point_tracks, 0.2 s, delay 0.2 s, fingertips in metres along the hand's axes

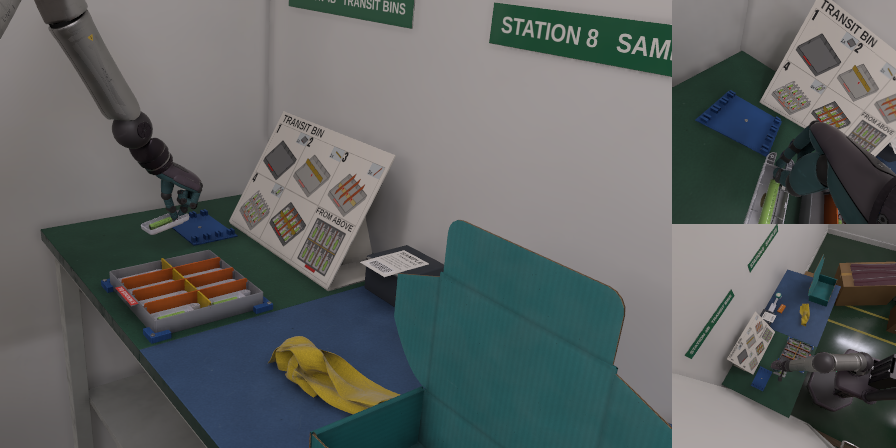R -341 -22 1540, -16 88 44, 83 -12 54, 0, tips 15 37 124, 17 51 125, 6 45 64, -11 42 57, -22 42 51. Base. Camera 651, 5 -93 -37
0: (181.5, 161.8, 1.487)
1: (173.7, 213.2, 1.534)
2: (182.5, 212.2, 1.545)
3 thumb: (0.015, 0.037, 0.124)
4 index: (0.017, 0.051, 0.125)
5 middle: (0.006, 0.045, 0.064)
6 ring: (-0.011, 0.042, 0.057)
7 little: (-0.022, 0.042, 0.051)
base: (0.000, 0.000, 0.000)

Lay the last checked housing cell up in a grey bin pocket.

0: (204.3, 179.5, 1.404)
1: (196.9, 232.9, 1.454)
2: (206.2, 231.8, 1.463)
3 thumb: (0.016, 0.042, 0.122)
4 index: (0.018, 0.045, 0.123)
7 little: (-0.021, 0.041, 0.052)
